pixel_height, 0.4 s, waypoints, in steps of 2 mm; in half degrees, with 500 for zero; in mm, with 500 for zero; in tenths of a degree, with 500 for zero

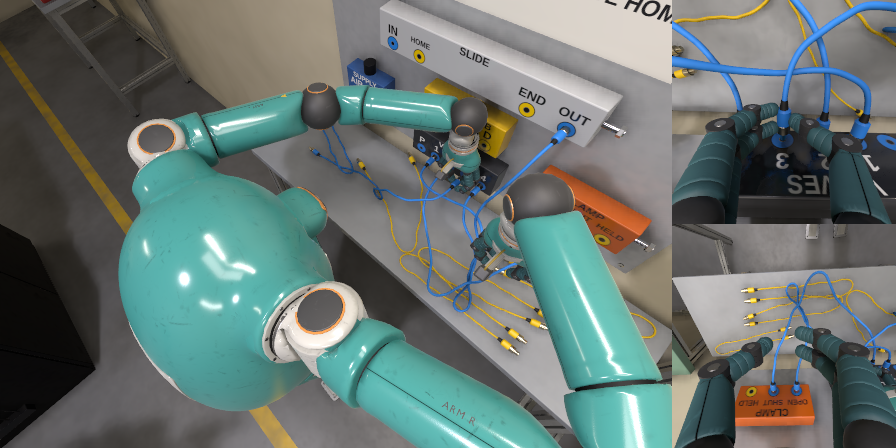R 213 621 250, 9 99 8, -69 1 73, 24, tips 0 -21 145, 12 20 146, -12 20 146. L 203 763 535, 8 99 7, -67 0 74, 9, tips 0 13 144, 12 -14 146, -12 -13 146. Base. Camera 1675, -11 86 49, 99 13 0

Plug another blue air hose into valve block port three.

R501263527500500500501t500500500i500500500m500500500 L457179455499500500491t500479489i500517493m500518492 B501500500
